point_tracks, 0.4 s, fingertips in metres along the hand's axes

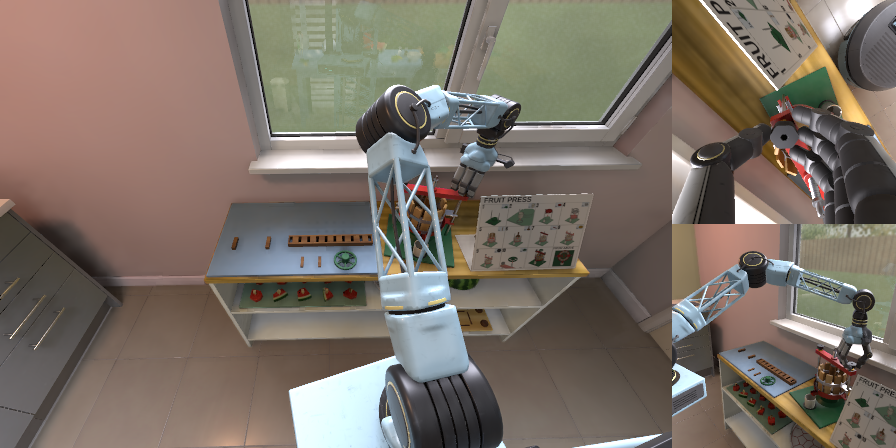R 479 -136 1006, 0 69 72, -66 54 -52, 33, tips 0 -29 176, 30 19 176, 0 28 179, -30 19 176. Camera 918, 0 -69 -72
0: (477.9, 157.8, 0.919)
1: (468.5, 182.6, 1.020)
2: (462.5, 189.5, 0.992)
3 thumb: (0.000, -0.029, 0.176)
4 index: (0.030, 0.019, 0.176)
5 middle: (0.000, 0.028, 0.179)
6 ring: (-0.030, 0.019, 0.176)

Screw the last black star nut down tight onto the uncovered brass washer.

0: (477.6, 157.8, 0.920)
1: (464.2, 180.5, 1.029)
2: (466.5, 191.8, 0.983)
3 thumb: (0.000, -0.037, 0.176)
4 index: (0.030, 0.032, 0.177)
5 middle: (0.000, 0.034, 0.179)
6 ring: (-0.030, 0.032, 0.177)
